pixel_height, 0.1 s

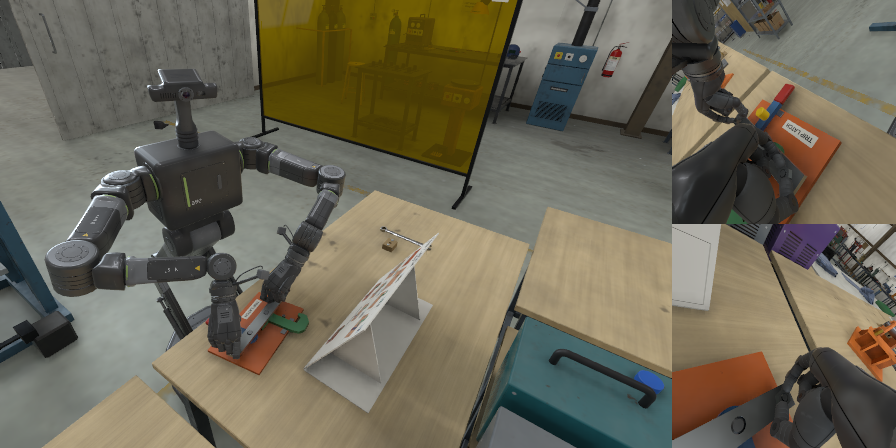R -215 785 572, 0 100 0, 24 0 -97, 5, tips 17 32 106, 19 60 108, 7 44 63, -10 43 56, -22 42 50. L -133 785 752, 0 100 0, 72 0 69, 5, tips 18 -32 106, 18 -60 108, 7 -45 63, -10 -42 56, -22 -41 51. Base. Camera 818, 3 56 83, 100 -6 0

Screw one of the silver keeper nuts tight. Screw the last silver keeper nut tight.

R235348032500548500495t501506497i500492496m500500500r500499500l501500501 L276299031500548500495t500494496i501508496m500500500r500500500l501501501 B500500500
